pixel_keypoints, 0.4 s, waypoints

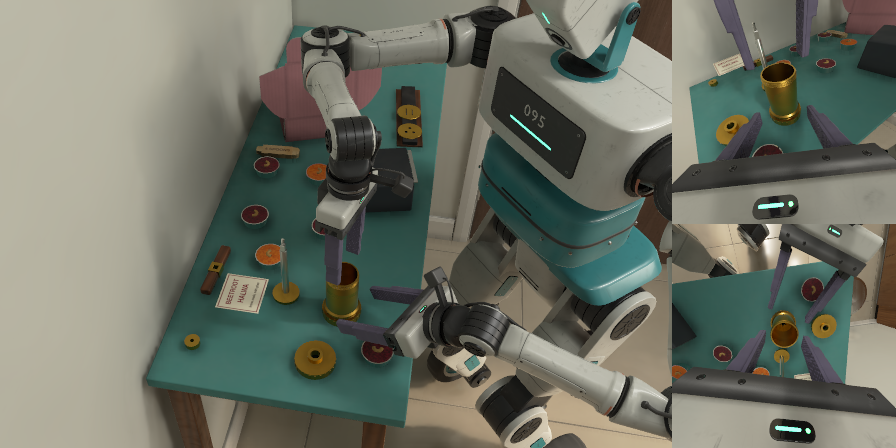R 13 63 1176, -3 72 70, -44 62 -65, 67. L 45 150 1220, -67 -3 74, 63 -55 55, 84. Base. Camera 1025, 1 -70 -72

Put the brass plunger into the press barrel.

R525411544519479533500514525 L581571447541566447520603461 B500500500
